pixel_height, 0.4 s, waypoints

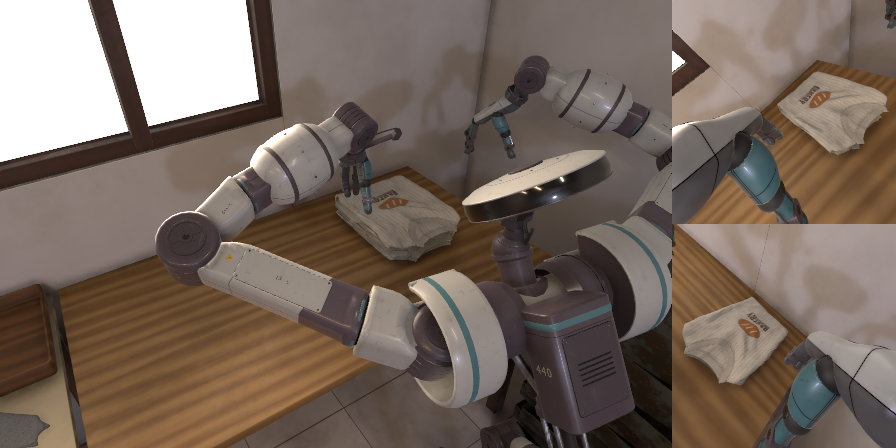R 446 676 1309, 11 98 -17, -70 20 69, 119, tips 21 -14 152, 30 128 154, 5 130 155. L 40 680 1064, 10 98 -19, 25 -21 -95, 119, tips 21 13 152, 30 -129 154, 6 -130 155. Base. Camera 962, -2 58 81, 100 3 0

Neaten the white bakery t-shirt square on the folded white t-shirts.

done
